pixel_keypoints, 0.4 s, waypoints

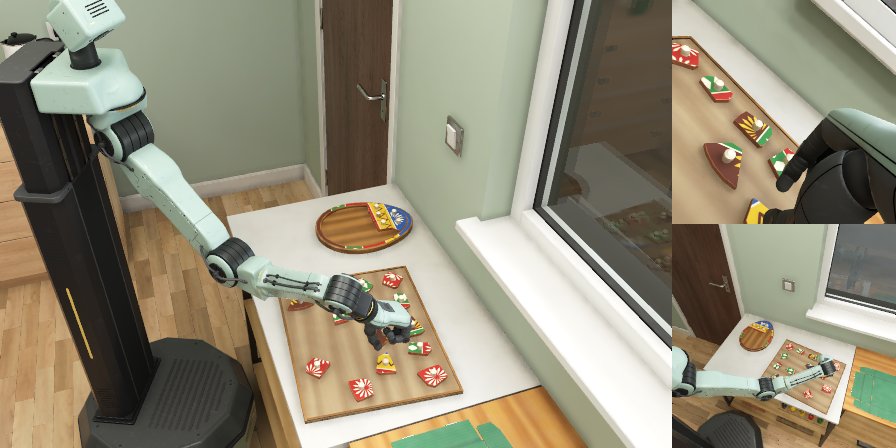R 122 288 1605, 2 79 61, 90 -27 33, 10, tips 19 36 148, 21 77 150, 8 52 90, -13 49 79. Base. Camera 2025, -2 -80 -60

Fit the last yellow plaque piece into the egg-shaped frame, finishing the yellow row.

R550637495542693494555686495t500500500i500500500m500500499r500500500 B500500500
